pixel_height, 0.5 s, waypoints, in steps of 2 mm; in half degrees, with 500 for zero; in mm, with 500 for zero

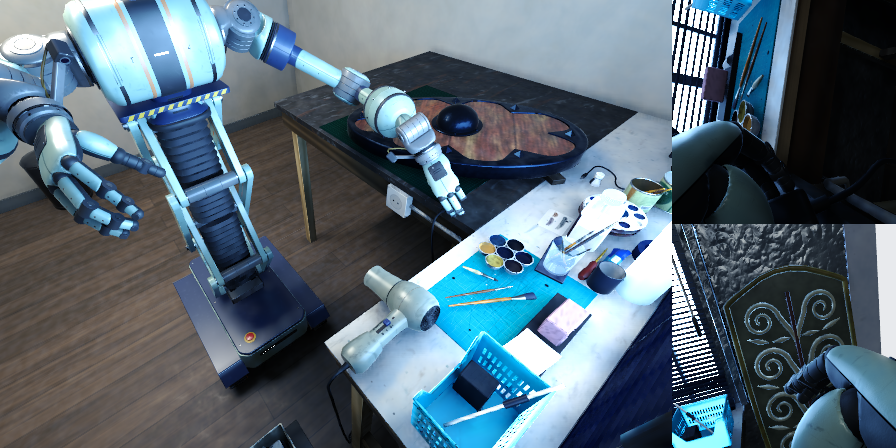R -260 259 341, 74 68 4, 18 -14 -97, 96, tips 15 -12 123, 21 106 124, 4 106 125, -13 107 122. L 285 565 657, 56 81 17, -16 -10 98, 44, tips 15 -18 124, 24 -76 125, 6 -77 125, -10 -40 66. Camera 1454, -2 69 72, 100 3 0

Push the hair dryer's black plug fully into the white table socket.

R144190598500500500500 L451201445500500500504t499503501i500498501m500498500r500500500
